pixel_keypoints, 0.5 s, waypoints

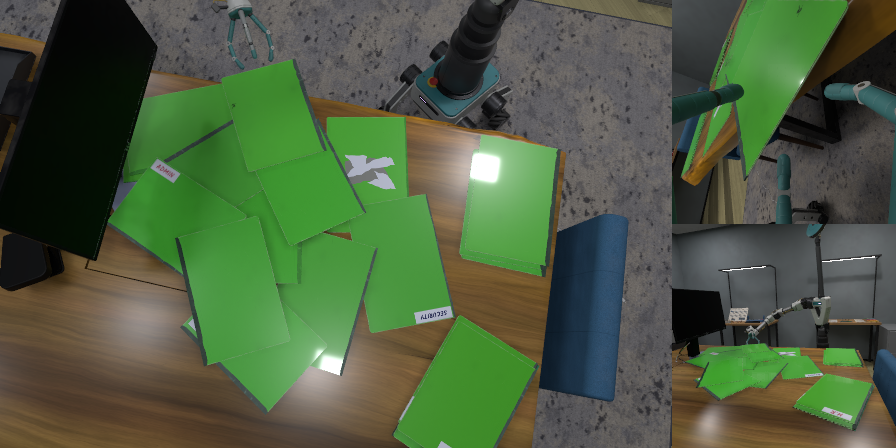R -255 -520 1578, 29 95 9, -10 -6 99, 93, tips 0 -52 200, 45 26 199, -47 27 200. Base. Camera 1418, 1 -25 -97

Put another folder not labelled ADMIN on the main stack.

R411219502423269509424280490t500513500i490494500m510494500
